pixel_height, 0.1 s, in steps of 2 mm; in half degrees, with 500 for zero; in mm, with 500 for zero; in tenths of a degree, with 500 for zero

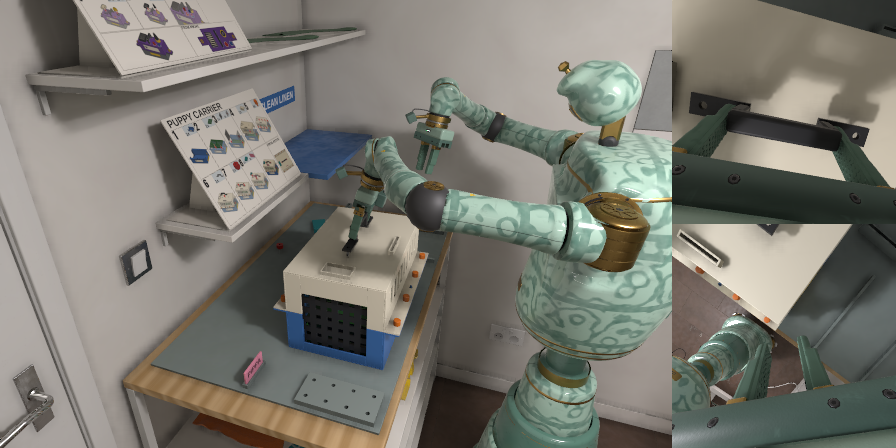R 250 450 1251, -22 97 -12, -48 0 88, 31. L 56 548 1084, -24 97 8, 34 0 94, 103. Base. Camera 1728, -1 45 89, 100 1 0

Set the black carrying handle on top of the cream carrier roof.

R424167639 L359225587500500500490 B500500500
